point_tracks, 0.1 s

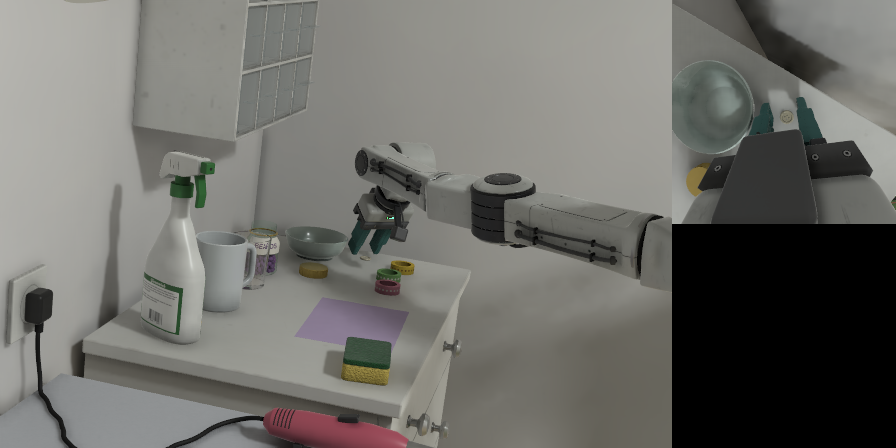R 56 41 2142, -34 66 67, 89 -1 46, 36. Camera 576, 12 -96 -24
0: (387.5, 202.0, 2.062)
1: (351.2, 244.4, 2.129)
2: (376.7, 244.0, 2.155)

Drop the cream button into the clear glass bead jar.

0: (386.8, 207.9, 2.064)
1: (358.8, 249.8, 2.140)
2: (367.9, 249.6, 2.149)
